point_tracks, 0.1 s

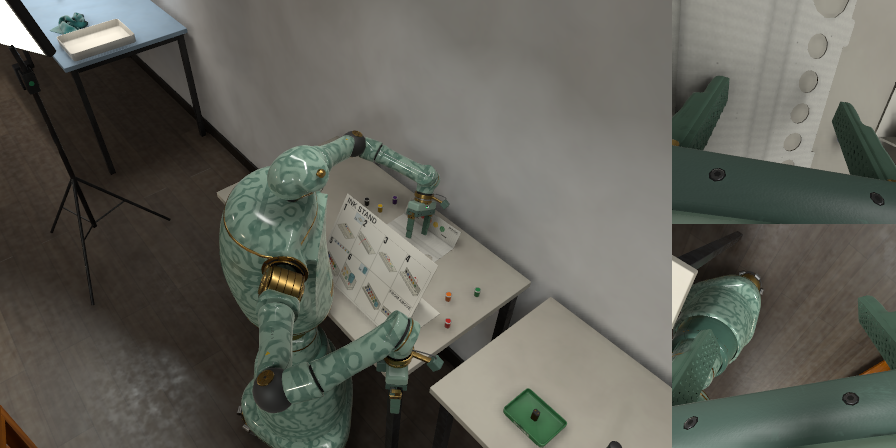R 139 376 1357, 3 72 70, -10 69 -71, 110. L 294 33 2117, -14 95 29, -70 11 -70, 83. Base. Camera 1541, -3 -72 -70
0: (396.5, 355.3, 1.274)
1: (395.1, 360.1, 1.404)
2: (393.7, 409.8, 1.311)
10: (421.9, 200.5, 2.083)
11: (407.1, 233.8, 2.081)
12: (424.2, 230.4, 2.153)
base: (0.000, 0.000, 0.000)

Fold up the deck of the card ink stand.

0: (396.8, 355.3, 1.274)
1: (395.4, 360.1, 1.404)
2: (394.0, 409.8, 1.311)
10: (423.8, 204.9, 2.071)
11: (405.5, 236.8, 2.083)
12: (423.4, 232.6, 2.155)
